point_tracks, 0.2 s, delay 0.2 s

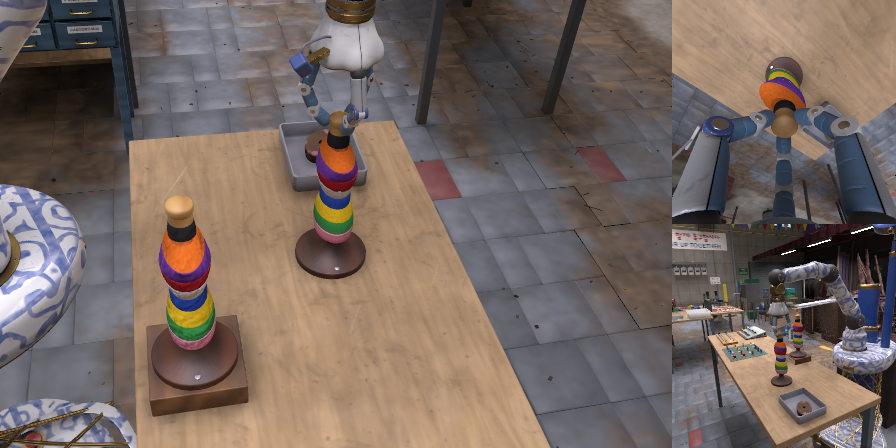R 7 -141 992, -7 75 66, -37 -63 68, 23, tips 0 -19 145, 18 10 146, -16 9 145. Base. Camera 1610, 6 -74 -67
0: (347.1, 34.3, 0.913)
1: (346.3, 125.6, 0.978)
2: (334.2, 108.2, 1.007)
3: (0.000, -0.019, 0.145)
4: (0.018, 0.010, 0.146)
5: (-0.016, 0.009, 0.145)
base: (0.000, 0.000, 0.000)

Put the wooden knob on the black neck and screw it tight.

0: (346.7, 33.7, 0.912)
1: (335.4, 121.2, 0.982)
2: (344.4, 111.3, 1.002)
3: (0.000, 0.001, 0.133)
4: (-0.012, -0.007, 0.125)
5: (0.011, -0.005, 0.126)
